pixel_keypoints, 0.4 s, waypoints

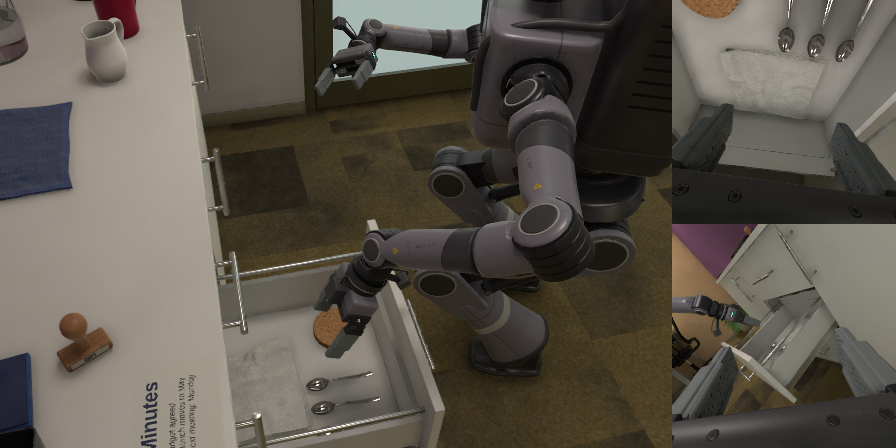R 6 -318 1500, -39 72 -57, -81 2 58, 94. L -13 185 1169, -45 70 56, 22 69 -69, 94. Camera 1181, 0 -69 -73

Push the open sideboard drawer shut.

R521247500 L619588465591695466572615468
